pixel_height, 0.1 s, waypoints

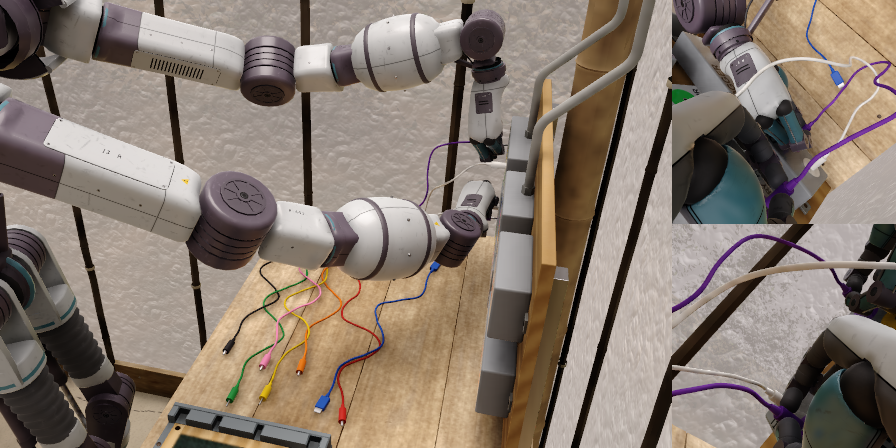R 329 757 1261, 44 71 55, 28 -69 67, 0, tips 23 44 133, 27 70 136, 9 56 78. L 341 608 1308, 45 76 47, 17 -59 79, 0, tips 24 -43 133, 27 -70 136, 9 -56 79. Base. Camera 872, 0 52 85, 100 0 0

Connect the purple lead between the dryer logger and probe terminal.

R485217115500500500501t502507498i501494497m500500500 L495144265500500500500t501495498i501506496m500500500 B500500500
